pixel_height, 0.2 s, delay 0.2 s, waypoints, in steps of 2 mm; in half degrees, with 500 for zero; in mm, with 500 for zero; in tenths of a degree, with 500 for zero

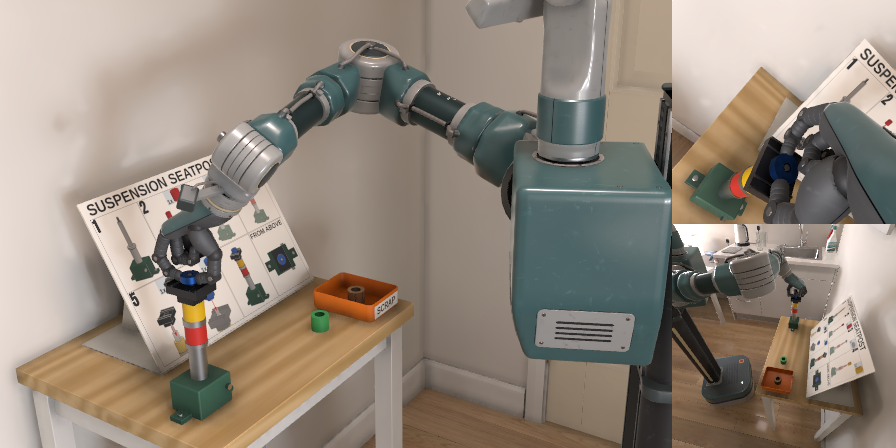R -222 508 1107, 0 100 1, -86 0 52, 12, tips 17 28 107, 22 64 108, 6 44 71, -10 40 63, -21 39 57. Base. Camera 1469, -1 36 93, 100 3 0

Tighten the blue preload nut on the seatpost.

R190282480500500500488t503526486i501477485m500500497r500500497l501501498 B500500500
